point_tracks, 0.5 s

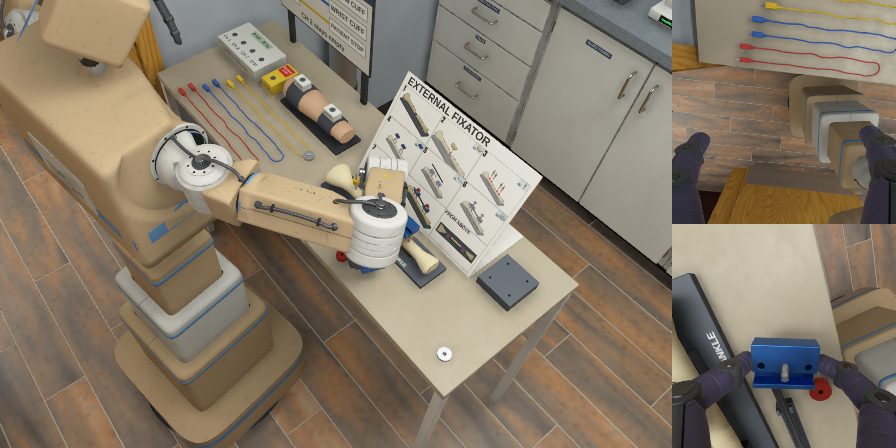R 82 84 1346, 0 57 82, -96 24 -17, 50, tips 0 -33 146, 0 33 147. L -431 -482 1424, 0 57 82, 73 56 -39, 126, tips 0 75 146, 0 -74 147. Base. Camera 1215, 0 -57 -82
0: (373.6, 230.2, 1.248)
1: (385.0, 256.0, 1.352)
2: (356.4, 263.6, 1.340)
3: (0.000, -0.033, 0.146)
4: (0.000, 0.033, 0.147)
10: (144.2, -20.7, 1.326)
11: (175.9, 37.7, 1.395)
12: (139.4, 11.8, 1.453)
13: (0.000, 0.075, 0.146)
14: (0.000, -0.074, 0.147)
base: (0.000, 0.000, 0.000)

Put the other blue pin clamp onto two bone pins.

0: (370.9, 209.1, 1.247)
1: (372.5, 230.8, 1.360)
2: (363.7, 249.1, 1.332)
3: (0.000, -0.009, 0.139)
4: (0.000, -0.001, 0.135)
10: (144.2, -20.7, 1.326)
11: (175.9, 37.7, 1.395)
12: (139.4, 11.9, 1.453)
